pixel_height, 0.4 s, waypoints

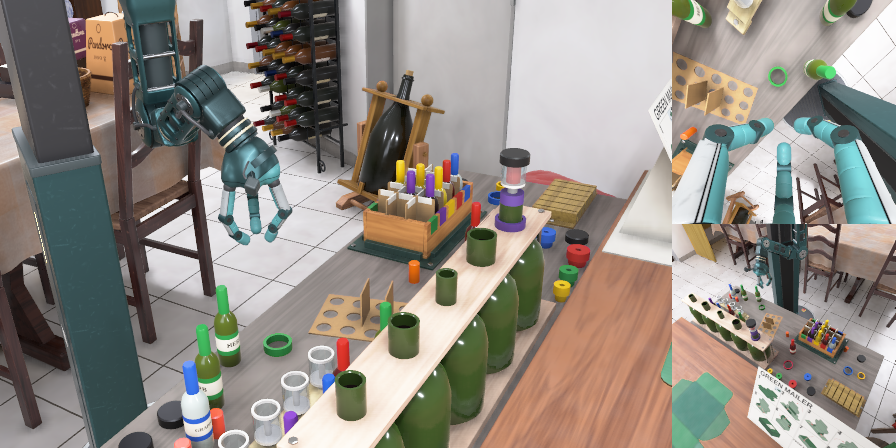R -152 547 1088, 1 100 0, -93 1 36, 29, tips 0 -23 152, 20 11 152, -19 11 152. Base. Camera 751, -2 44 90, 100 4 0

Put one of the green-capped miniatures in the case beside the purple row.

R219258191500521501499t500500500i500499500m500500500 B500500500
